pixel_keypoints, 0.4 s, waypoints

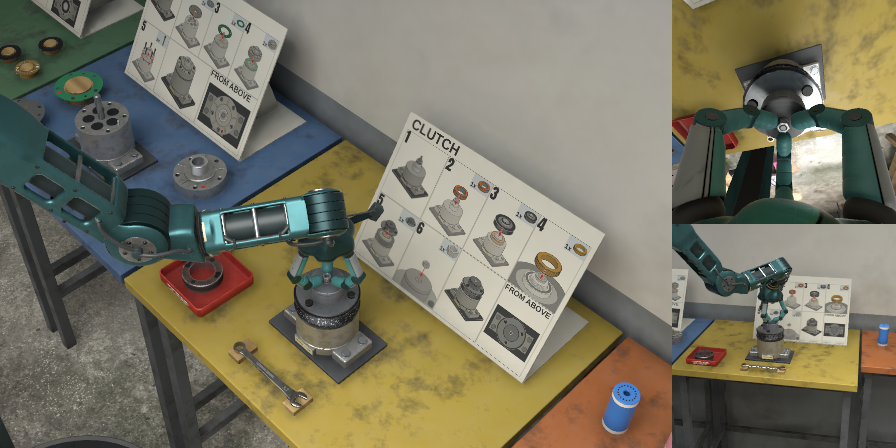R -15 94 1581, 1 69 72, -2 72 -69, 18, tips 0 -17 136, 15 9 136, -15 9 137. Camera 2177, 0 -69 -72

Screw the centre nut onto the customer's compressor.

R490509499482573497500592501t500500500i500500500m499501499
